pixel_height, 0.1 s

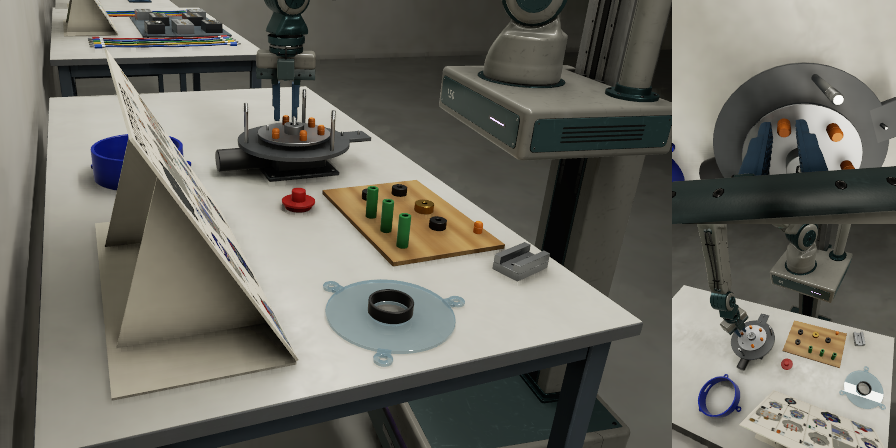R -84 340 1233, 1 100 0, 100 -1 6, 23. Base. Camera 431, 2 42 91, 100 -4 0

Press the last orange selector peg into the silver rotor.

R287100121500500500500 B500500500
